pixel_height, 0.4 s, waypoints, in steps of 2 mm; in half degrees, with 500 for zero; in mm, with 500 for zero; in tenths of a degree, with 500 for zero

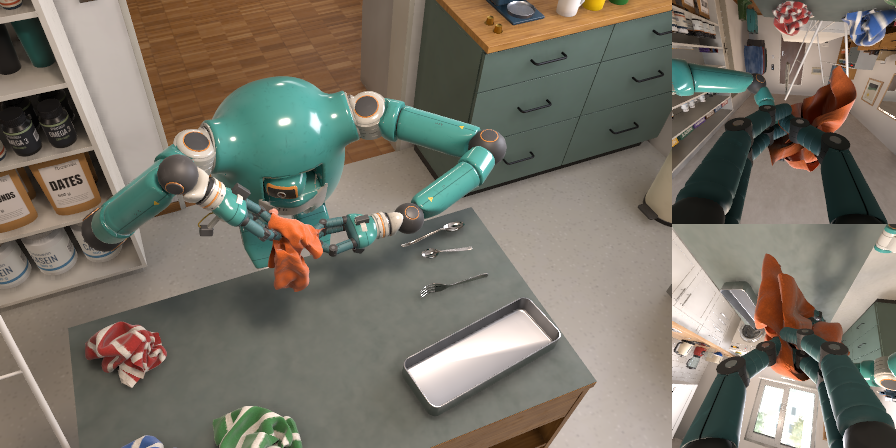R -133 923 779, 67 74 4, -31 24 92, 0, tips 0 -6 146, 12 4 147, -12 2 145. L -61 1025 836, -95 -4 -32, 32 1 -95, 0, tips 0 3 144, 12 0 147, -12 -1 146. Base. Camera 2101, -1 76 66, 100 1 0

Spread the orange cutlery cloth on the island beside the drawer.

R268246569512497493500t500534476i500473483m500478486 L317237546510500470500t500476485i500520489m500519489 B500500500
